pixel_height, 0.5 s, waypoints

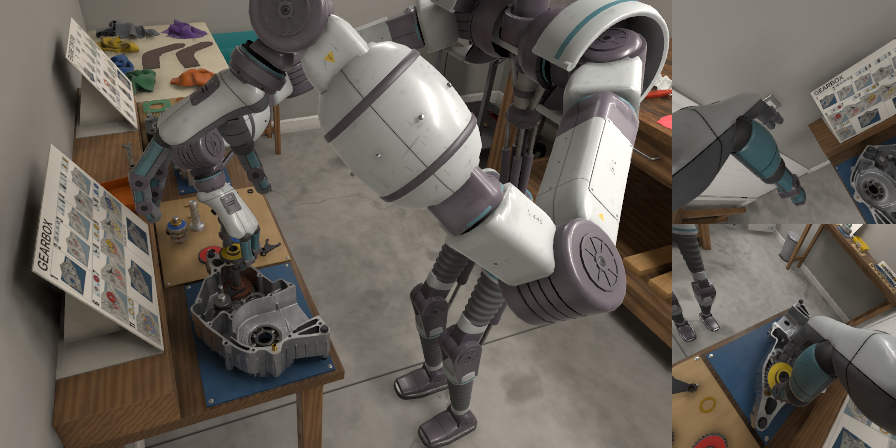R -202 743 856, -16 97 16, 70 22 -68, 39, tips 21 27 153, 30 86 154, 5 86 154. L -156 376 546, 0 100 1, 94 0 35, 119, tips 22 14 152, 30 -130 154, 6 -130 154. Base. Camera 895, 2 61 79, 100 -3 0

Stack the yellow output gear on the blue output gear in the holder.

R236210115500500500485t505531491i499482495m500490497 L207190521500500500500 B500500500
